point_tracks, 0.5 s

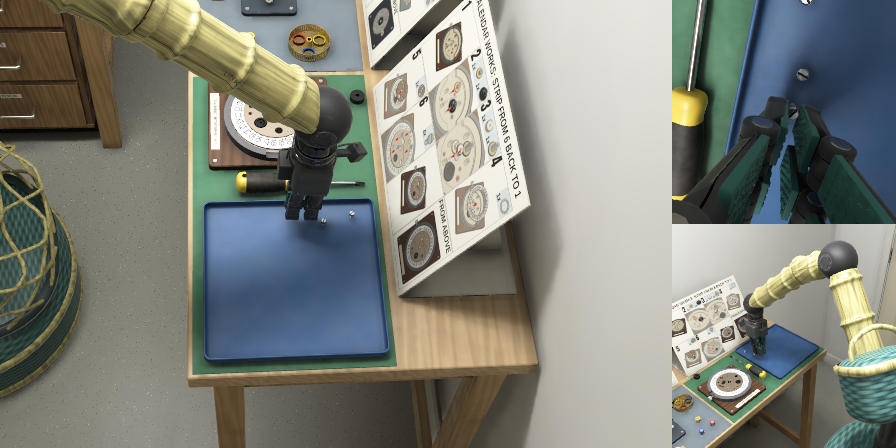R -54 -28 1593, -15 53 84, 6 85 -52, 8. Camera 1396, 7 -53 -85
0: (310.6, 161.8, 1.492)
1: (300.7, 198.2, 1.600)
2: (301.3, 212.9, 1.585)

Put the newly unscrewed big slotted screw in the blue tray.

0: (309.8, 169.4, 1.511)
1: (300.2, 206.9, 1.617)
2: (300.7, 217.4, 1.607)
